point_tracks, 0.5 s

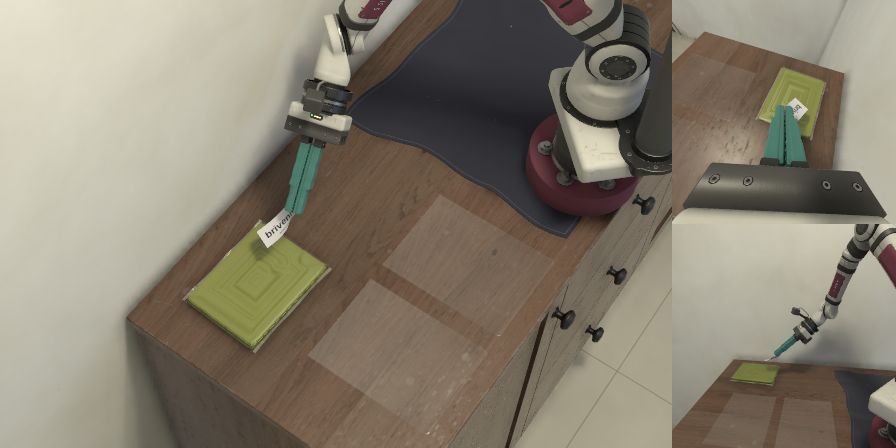R -56 -27 1562, -27 95 18, -93 -31 21, 1. Camera 1415, -2 -53 -85
0: (318.0, 120.6, 1.540)
1: (301.6, 205.6, 1.559)
2: (288.0, 201.1, 1.564)

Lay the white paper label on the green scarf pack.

0: (280.8, 158.3, 1.521)
1: (265.2, 244.2, 1.539)
2: (251.7, 239.8, 1.543)
